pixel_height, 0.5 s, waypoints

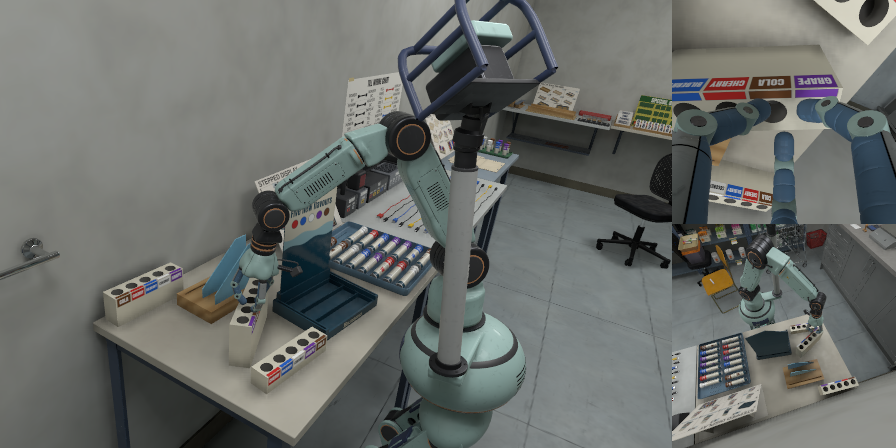R -134 692 1012, -13 99 1, -58 -7 -81, 26, tips 0 -21 147, 18 10 146, -18 10 146. Base. Camera 853, 4 41 91, 99 -11 0

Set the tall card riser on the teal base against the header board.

R257299161500500500501i500500500m500500500 B500500500
